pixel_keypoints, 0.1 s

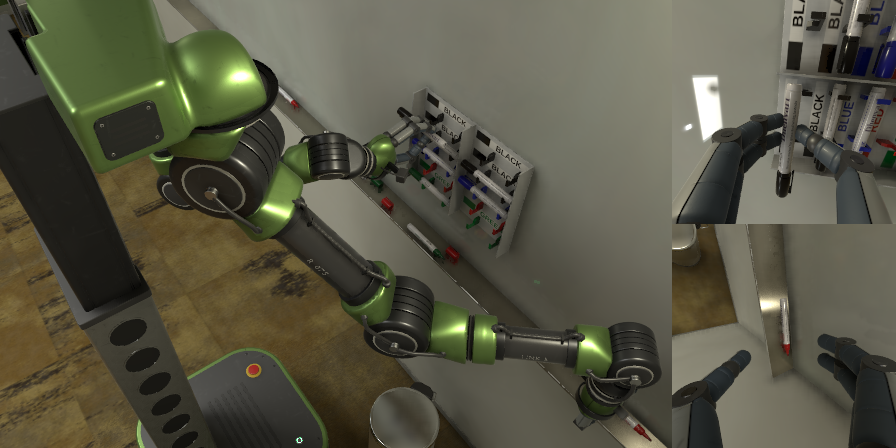R 489 318 1076, 46 33 83, 69 -72 -9, 73, tips 0 -46 146, 12 45 147, -12 45 147. L 182 -187 1212, 84 -48 26, 10 61 79, 10, tips 0 19 145, 12 -8 146, -12 -7 146. Base. Camera 1153, -2 -66 -75

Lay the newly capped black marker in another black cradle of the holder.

R763753500750790500789734500t500500500i500500500m500500500 L553393507601359503601348510t500489496i500509496m500510495 B500500500
